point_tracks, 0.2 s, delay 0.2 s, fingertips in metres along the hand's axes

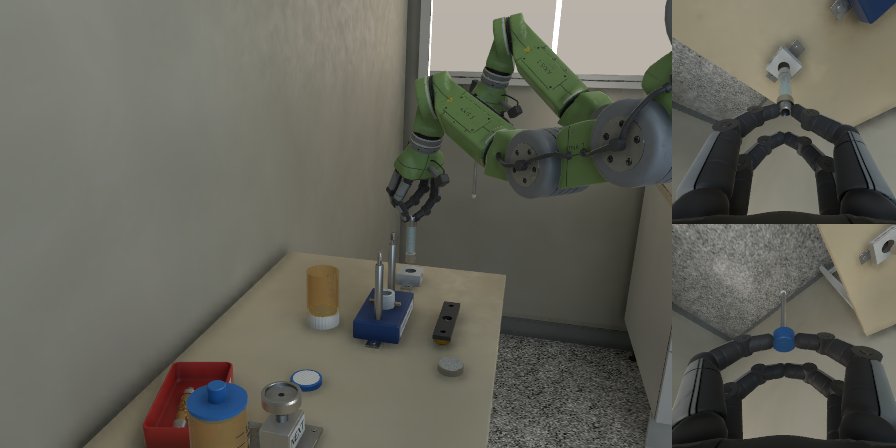R 303 -176 1400, -20 80 56, -82 18 -55, 17, tips 18 -16 131, 18 17 131, -18 5 130, -18 -6 130. L 147 -28 1268, -13 80 59, -92 12 -37, 9, tips 19 13 146, 18 -11 146, -18 -4 146, -18 6 145. Base. Camera 519, 0 -95 -31
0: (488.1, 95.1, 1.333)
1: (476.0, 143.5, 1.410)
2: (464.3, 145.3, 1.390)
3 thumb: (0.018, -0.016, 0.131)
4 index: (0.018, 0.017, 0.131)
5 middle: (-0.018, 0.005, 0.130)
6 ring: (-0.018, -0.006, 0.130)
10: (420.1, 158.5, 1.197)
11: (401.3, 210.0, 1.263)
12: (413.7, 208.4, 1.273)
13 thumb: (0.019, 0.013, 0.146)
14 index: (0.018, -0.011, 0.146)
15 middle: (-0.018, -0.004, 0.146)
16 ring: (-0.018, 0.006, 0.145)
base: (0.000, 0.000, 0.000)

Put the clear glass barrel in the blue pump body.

0: (488.1, 95.1, 1.333)
1: (473.7, 143.8, 1.406)
2: (466.6, 144.9, 1.394)
3 thumb: (0.019, -0.002, 0.122)
4 index: (0.019, -0.006, 0.115)
5 middle: (-0.018, -0.015, 0.115)
6 ring: (-0.018, 0.014, 0.115)
10: (419.7, 151.4, 1.171)
11: (401.4, 204.6, 1.236)
12: (410.0, 203.3, 1.245)
13 thumb: (0.019, -0.008, 0.135)
14 index: (0.018, 0.019, 0.129)
15 middle: (-0.018, 0.026, 0.126)
16 ring: (-0.018, -0.023, 0.127)
